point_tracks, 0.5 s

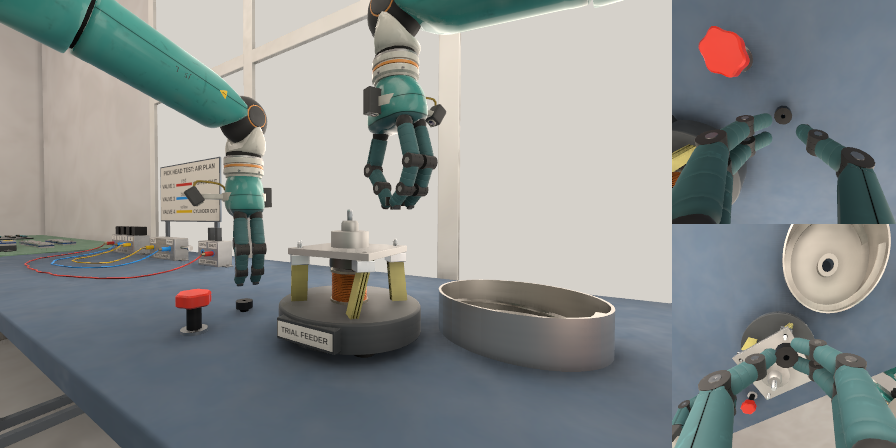R 77 -35 393, 0 100 3, 49 2 -87, 14, tips 0 -16 144, 12 15 146, -12 16 145. L -142 75 468, 1 100 2, -46 -1 89, 26, tips 0 22 145, 12 -21 146, -12 -21 146. Base. Camera 144, 0 -100 -2
0: (394.1, 103.5, 0.389)
1: (385.4, 196.9, 0.407)
2: (402.5, 195.5, 0.378)
3: (0.000, -0.016, 0.144)
4: (0.012, 0.015, 0.146)
5: (-0.012, 0.016, 0.145)
10: (243.2, 194.1, 0.466)
11: (241.5, 268.9, 0.488)
12: (246.9, 273.5, 0.448)
13: (0.000, 0.022, 0.145)
14: (0.012, -0.021, 0.146)
15: (-0.012, -0.021, 0.146)
base: (0.000, 0.000, 0.000)

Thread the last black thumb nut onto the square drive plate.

0: (394.1, 103.6, 0.389)
1: (388.7, 196.7, 0.401)
2: (398.8, 195.9, 0.384)
3: (0.000, 0.003, 0.135)
4: (0.012, 0.000, 0.139)
5: (-0.012, 0.000, 0.140)
10: (243.1, 218.8, 0.466)
11: (241.7, 292.6, 0.487)
12: (246.7, 298.9, 0.450)
13: (0.000, 0.018, 0.145)
14: (0.012, -0.018, 0.146)
15: (-0.012, -0.017, 0.146)
